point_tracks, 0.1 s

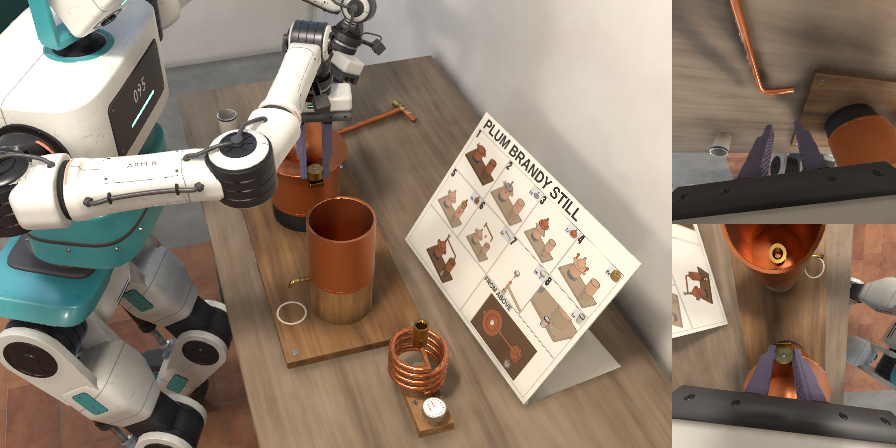R -38 -99 1385, 1 73 68, -100 5 -4, 29. L -58 -226 1655, -41 82 40, 53 57 -63, 35. Base. Camera 1053, -1 -74 -67
0: (312.0, 112.9, 1.304)
1: (327.3, 167.6, 1.386)
2: (300.4, 168.8, 1.384)
10: (330.5, 67.8, 1.608)
11: (314.5, 124.3, 1.638)
12: (301.5, 111.9, 1.673)
base: (0.000, 0.000, 0.000)

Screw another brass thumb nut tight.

0: (312.4, 113.2, 1.303)
1: (331.9, 168.1, 1.385)
2: (296.6, 169.0, 1.384)
10: (330.6, 67.8, 1.608)
11: (314.6, 124.3, 1.638)
12: (301.5, 111.9, 1.673)
